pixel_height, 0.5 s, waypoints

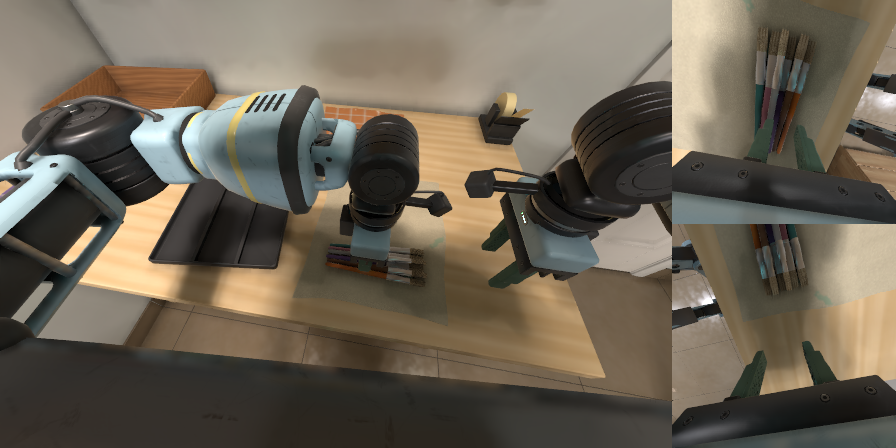R 239 326 158, 0 100 0, 18 0 98, 51. L 52 375 195, 1 100 -1, -18 -1 -98, 30. Base. Head 5 55. Camera 429, 0 82 57, 100 0 0

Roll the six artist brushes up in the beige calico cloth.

R442284066500500500483 L337274049499500500504
